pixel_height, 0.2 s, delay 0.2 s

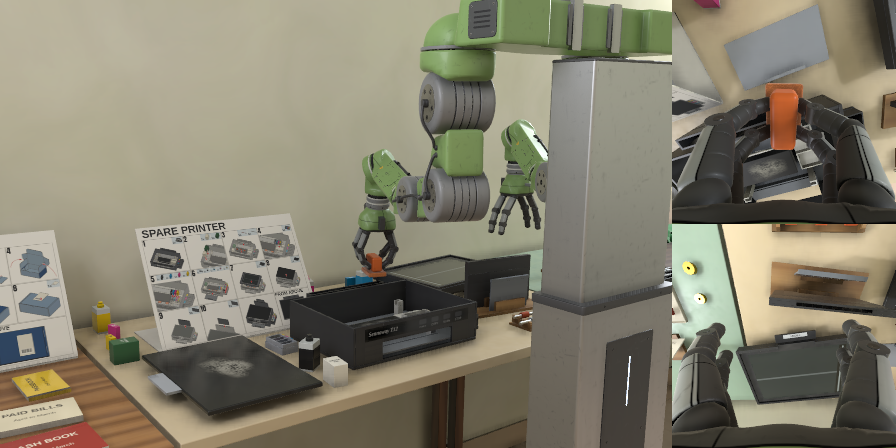R 503 354 1995, 0 100 0, -82 0 -57, 126, tips 18 -74 147, 18 74 147, -18 74 147, -18 -74 147. L 100 418 1830, -4 99 15, 97 0 23, 21, tips 18 18 145, 18 -19 146, -18 -19 146, -18 18 145. Base. Camera 567, 0 17 99, 100 0 0

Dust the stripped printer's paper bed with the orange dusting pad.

R514226213500500500500 L389270149498475499485t500466479i500548465m500548465r500452465 B500500500
